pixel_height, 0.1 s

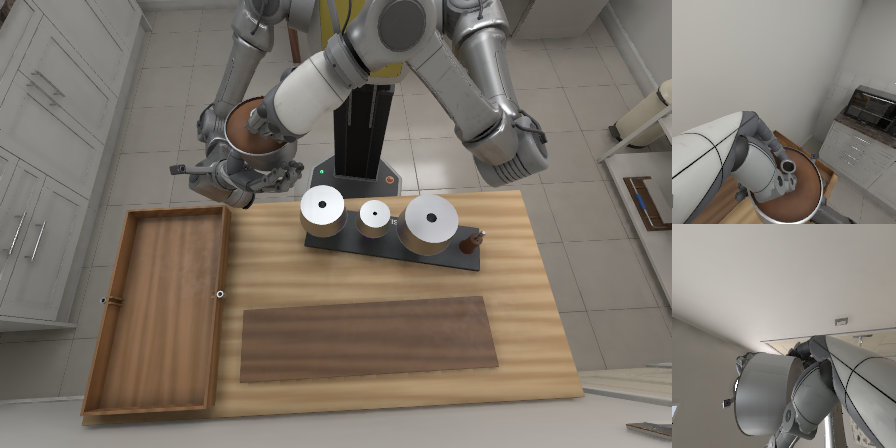R -125 430 334, 51 -77 37, 60 1 -80, 104, tips 8 -17 130, 25 119 131, 7 120 132, -11 120 127. L -120 373 331, -60 72 35, 51 0 86, 9, tips 16 -32 134, 17 -66 135, 7 -49 67, -12 -46 60. Base. Camera 937, -1 92 38, 100 1 0

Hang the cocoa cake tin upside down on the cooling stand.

R264138506t501505503i500494503m500494503r500495503 L259115565500500500491t501481494i503518493m500500501r500500500 B500500500
